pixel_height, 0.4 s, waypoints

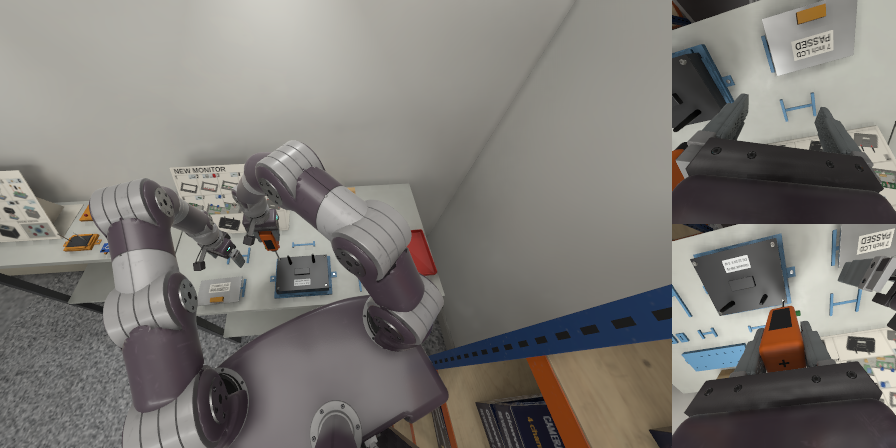R -223 698 408, 0 100 1, -100 0 -8, 46. L -379 781 368, 0 100 1, -94 0 34, 94. Base. Camera 926, 0 84 55, 100 0 0

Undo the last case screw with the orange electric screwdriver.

R268236228499501500490 L227257145500498500500 B501500500
